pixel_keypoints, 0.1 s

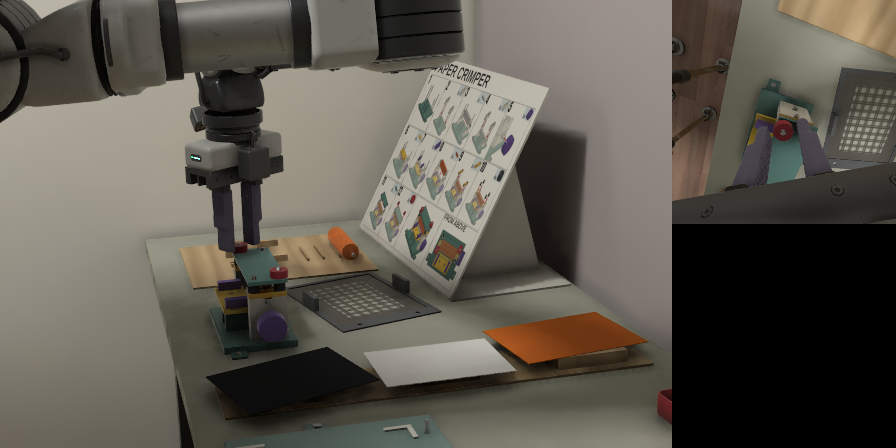R -115 16 1329, 3 96 27, 70 -21 68, 28. Base. Camera 1191, -3 -96 -27

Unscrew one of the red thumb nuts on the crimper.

R397371501382521508423516492
